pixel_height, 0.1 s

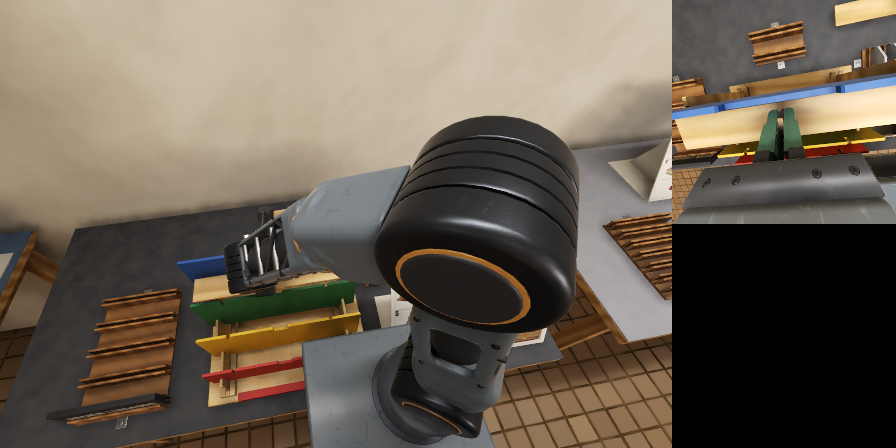R -138 566 285, -7 91 42, 98 0 18, 5. Base. Camera 848, 0 81 58, 100 0 0

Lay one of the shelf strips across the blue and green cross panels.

R269270278500500500495 B500500500
